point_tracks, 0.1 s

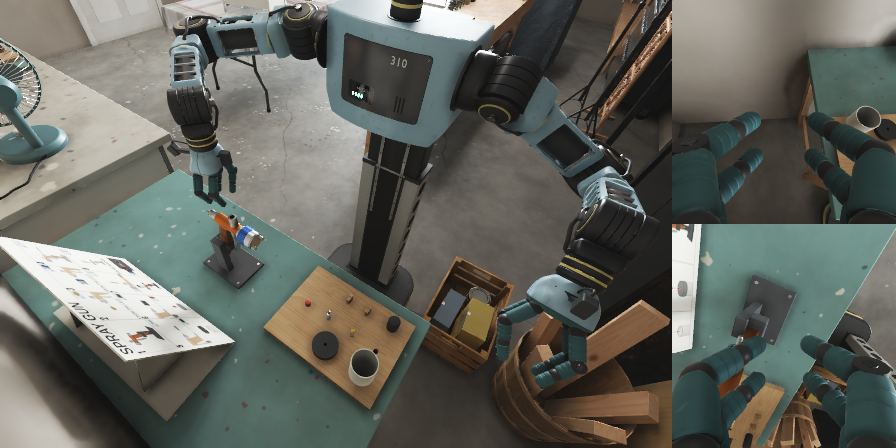R -280 -74 764, 0 70 71, 21 -70 68, 28, tips 19 -23 131, 19 22 131, -19 25 131, -19 -25 131. L 273 199 462, -47 87 16, -78 -49 39, 39, tips 19 28 131, 19 -27 131, -19 -27 131, -19 27 131. Base. Camera 1559, 4 -66 -75
0: (204.9, 149.6, 0.678)
1: (214.6, 199.0, 0.748)
2: (223.9, 186.5, 0.780)
3: (0.019, -0.023, 0.131)
4: (0.019, 0.022, 0.131)
5: (-0.019, 0.025, 0.131)
6: (-0.019, -0.025, 0.131)
10: (569.6, 290.8, 0.443)
11: (501.7, 346.3, 0.474)
12: (542.3, 372.8, 0.451)
13: (0.019, 0.028, 0.131)
14: (0.019, -0.027, 0.131)
15: (-0.019, -0.027, 0.131)
16: (-0.019, 0.027, 0.131)
base: (0.000, 0.000, 0.000)

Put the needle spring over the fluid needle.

0: (235.8, 151.6, 0.694)
1: (250.6, 200.8, 0.757)
2: (249.7, 189.6, 0.792)
3: (0.019, -0.022, 0.131)
4: (0.019, 0.023, 0.131)
5: (-0.019, 0.024, 0.131)
6: (-0.019, -0.023, 0.131)
10: (569.7, 291.0, 0.443)
11: (501.8, 346.5, 0.474)
12: (542.3, 373.0, 0.451)
14: (0.019, -0.028, 0.131)
